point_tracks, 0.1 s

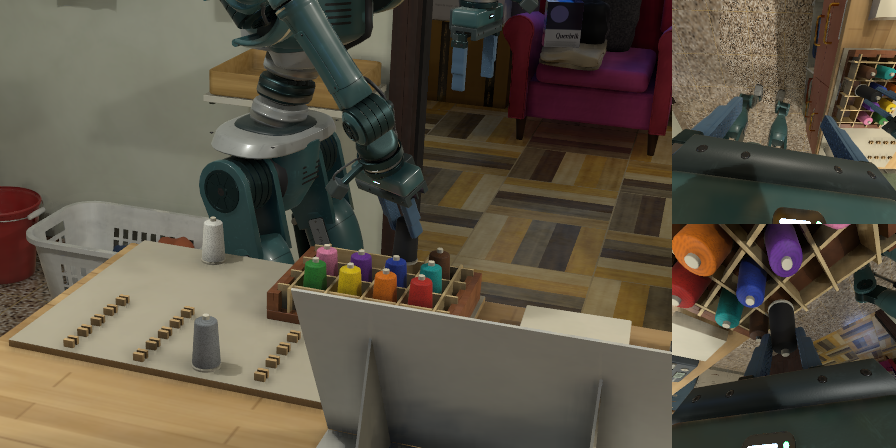R 109 1 1760, 30 74 60, -67 -29 69, 33. L 235 -252 1917, -3 93 36, -51 30 -81, 110. Base. Camera 772, 3 -93 -36
0: (383.5, 164.8, 1.688)
1: (416.3, 228.6, 1.742)
2: (392.5, 218.9, 1.778)
10: (477.6, 5.3, 1.874)
11: (456.2, 82.9, 1.865)
12: (487.3, 68.6, 1.970)
base: (0.000, 0.000, 0.000)

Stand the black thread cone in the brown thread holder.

0: (383.3, 167.0, 1.689)
1: (408.6, 227.7, 1.755)
2: (399.6, 224.0, 1.768)
10: (477.7, 5.3, 1.874)
11: (456.3, 83.0, 1.865)
12: (487.4, 68.6, 1.970)
